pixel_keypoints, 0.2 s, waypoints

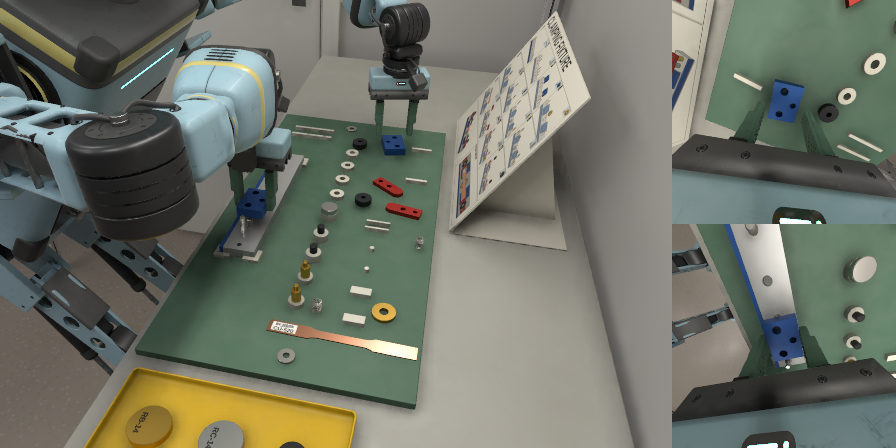R -129 -39 868, -3 80 60, 98 15 -15, 42. L 118 -193 1105, -2 80 60, -100 2 -6, 51. Base. Camera 1385, 3 -80 -61

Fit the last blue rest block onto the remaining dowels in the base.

R414368507404464506434471507 L562281506540365506573365507 B500500500
